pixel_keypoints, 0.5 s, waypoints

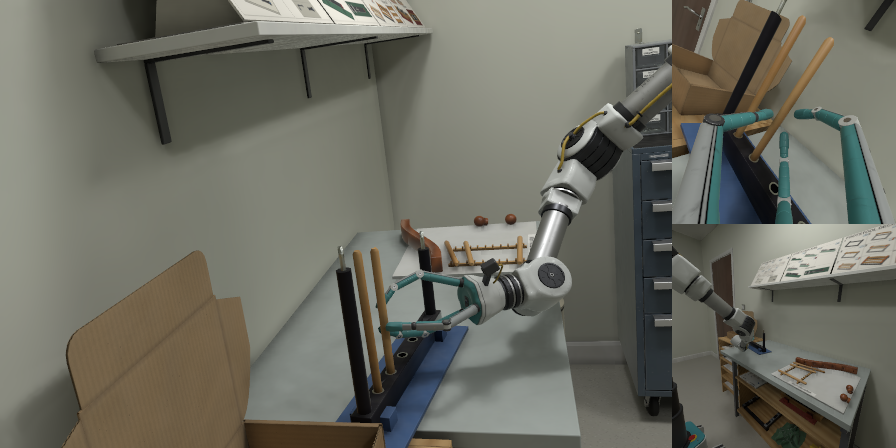R 84 157 1026, -96 19 -22, -26 -24 93, 36, tips 0 -25 199, 21 12 199, -21 12 199. Base. Camera 560, -14 -96 -25

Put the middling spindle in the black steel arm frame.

R669577558607607586602601581t500501500i500500500m500500500
